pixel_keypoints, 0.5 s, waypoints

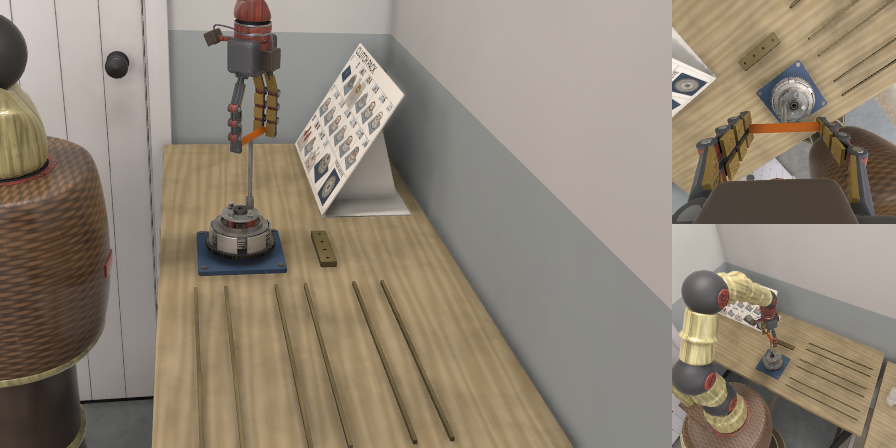R -152 -158 1427, -6 89 44, -40 38 -83, 93. Base. Camera 1544, 6 -90 -44

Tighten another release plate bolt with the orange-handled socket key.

R416272500443369475386369526 B500500500
